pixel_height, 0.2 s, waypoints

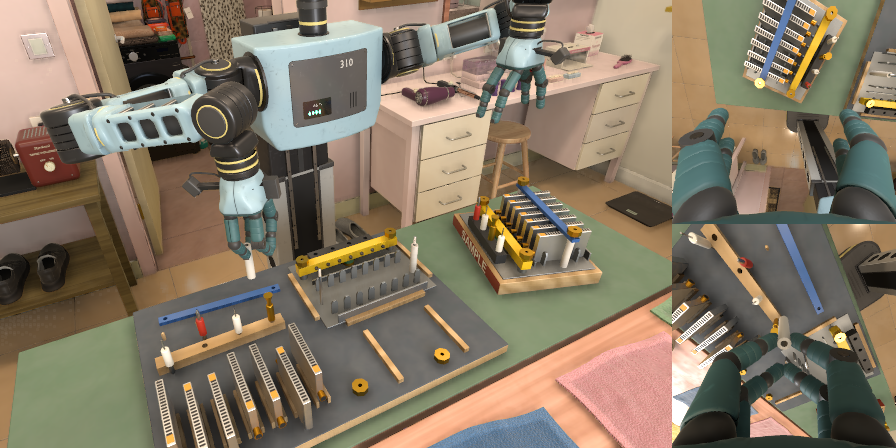R -136 423 569, 8 100 -2, 13 1 99, 7, tips 19 -11 131, 19 12 131, -19 5 128, -19 -6 128. L 342 315 874, 0 100 0, -85 0 -53, 112, tips 19 66 131, 19 -66 131, -19 -66 131, -19 66 131. Base. Camera 607, -2 56 83, 100 3 0

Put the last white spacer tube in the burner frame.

R324230190501500499493t500511496i500483492m500492495r500508496 L510106292500500500500 B501499500
